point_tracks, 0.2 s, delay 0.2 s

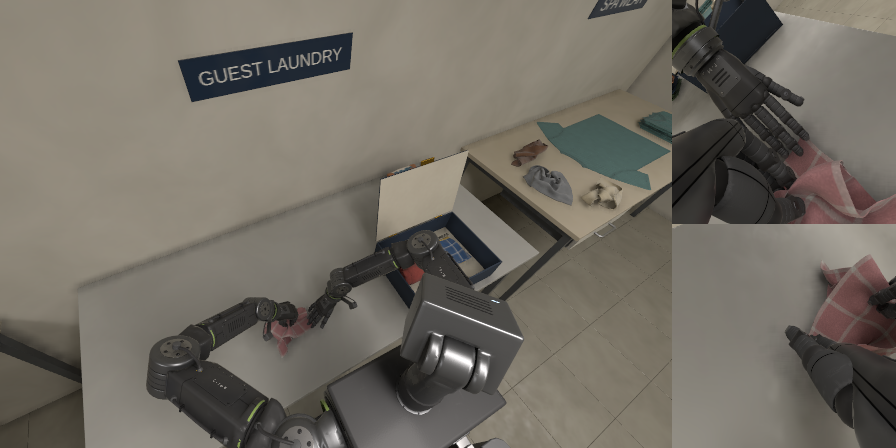R -17 335 1141, 25 49 84, -85 53 -6, 26, tips 47 87 63, 23 121 81, 4 129 85, -14 119 85, -33 103 71. L -165 348 1065, -11 66 75, -88 28 -38, 0, tips 13 -30 104, 18 -44 106, 4 -41 106, -10 -39 103, -23 -39 92. Base. Camera 1116, 5 -64 -77
0: (321.2, 303.9, 1.041)
1: (335.6, 309.3, 1.142)
2: (325.2, 315.9, 1.140)
3: (0.047, 0.087, 0.063)
4: (0.023, 0.121, 0.081)
5: (0.004, 0.129, 0.085)
6: (-0.014, 0.119, 0.085)
7: (-0.033, 0.103, 0.071)
10: (287.5, 307.1, 0.975)
11: (285.1, 323.8, 1.061)
12: (290.4, 321.5, 1.069)
13: (0.013, -0.030, 0.104)
14: (0.018, -0.044, 0.106)
15: (0.004, -0.041, 0.106)
16: (-0.010, -0.039, 0.103)
17: (-0.023, -0.039, 0.092)
base: (0.000, 0.000, 0.000)

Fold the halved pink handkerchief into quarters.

0: (323.2, 303.3, 1.045)
1: (337.6, 308.7, 1.146)
2: (327.8, 315.0, 1.144)
4: (0.023, 0.120, 0.082)
5: (0.004, 0.124, 0.091)
6: (-0.015, 0.121, 0.082)
10: (288.3, 307.0, 0.979)
11: (285.9, 323.6, 1.065)
12: (291.2, 321.2, 1.072)
13: (0.014, -0.042, 0.100)
14: (0.017, -0.037, 0.103)
15: (0.004, -0.038, 0.104)
16: (-0.010, -0.039, 0.102)
